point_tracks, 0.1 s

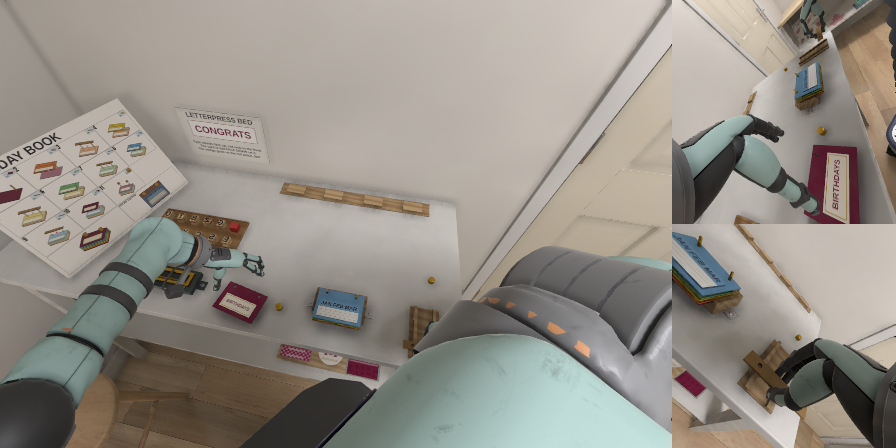R 194 260 628, -1 65 76, 20 -74 64, 15, tips 13 26 104, 18 53 105, 4 53 105. L -217 123 672, -1 65 76, -91 30 -28, 81, tips 13 10 103, 18 -89 104, 3 -90 105. Base. Head -40 49. Camera 1500, 1 -65 -76
0: (444.4, 325.1, 0.537)
1: (427.7, 355.9, 0.617)
2: (427.8, 339.1, 0.639)
3: (0.013, 0.026, 0.104)
4: (0.018, 0.053, 0.105)
5: (0.004, 0.053, 0.105)
10: (223.7, 246.5, 0.581)
11: (215.1, 286.3, 0.658)
12: (260.1, 270.3, 0.686)
13: (0.013, 0.010, 0.103)
14: (0.018, -0.089, 0.104)
15: (0.003, -0.090, 0.105)
base: (0.000, 0.000, 0.000)
head: (-0.698, 0.850)

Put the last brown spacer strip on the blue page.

0: (436.4, 318.9, 0.539)
1: (421.1, 347.0, 0.624)
2: (421.3, 337.5, 0.637)
3: (0.014, 0.030, 0.103)
4: (0.018, 0.050, 0.104)
5: (0.004, 0.052, 0.105)
10: (223.7, 246.5, 0.581)
11: (215.1, 286.3, 0.658)
12: (260.0, 270.3, 0.686)
head: (-0.697, 0.851)
